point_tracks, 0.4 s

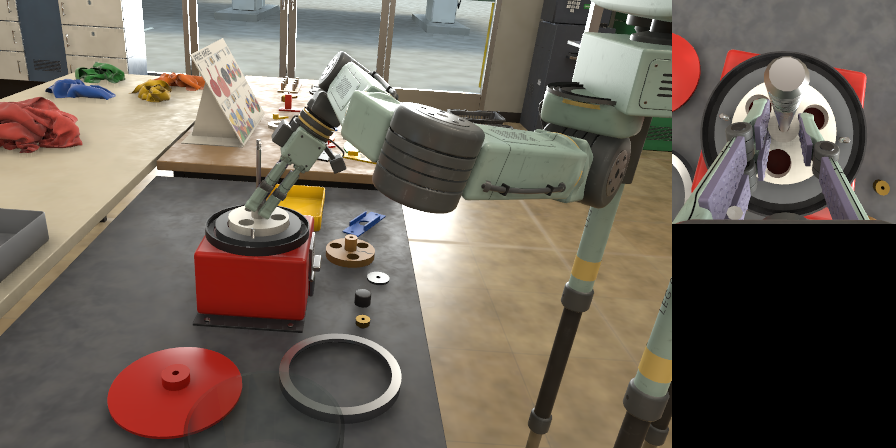R -127 -41 952, -59 76 27, -15 -42 89, 24. Base. Camera 554, 6 -91 -42
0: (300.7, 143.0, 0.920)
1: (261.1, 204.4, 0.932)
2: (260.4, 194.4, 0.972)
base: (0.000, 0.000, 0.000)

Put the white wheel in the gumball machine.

0: (300.1, 152.0, 0.926)
1: (260.5, 210.0, 0.949)
2: (260.2, 205.3, 0.967)
